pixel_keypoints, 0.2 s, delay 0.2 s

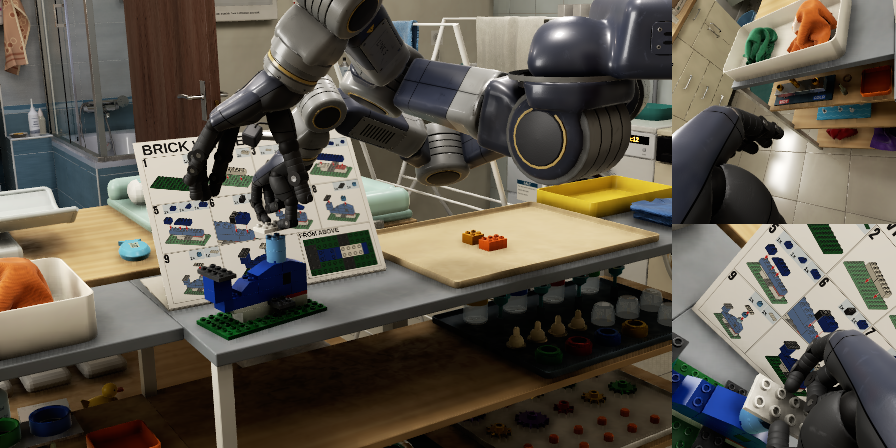R -97 8 1356, 4 97 24, -61 -16 77, 16, tips 16 25 107, 17 67 109, 6 45 63, -10 43 56, -22 42 50. L -89 -38 936, 3 97 25, 92 7 -39, 96, tips 15 12 123, 21 -106 124, 4 -106 125, -13 -107 122, -28 -104 102. Base. Camera 487, -3 -97 -25

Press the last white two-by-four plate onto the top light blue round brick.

R434406501442516506436514497t501514494i502487494m500499501r500500500l501500500 L414286500 B500500500
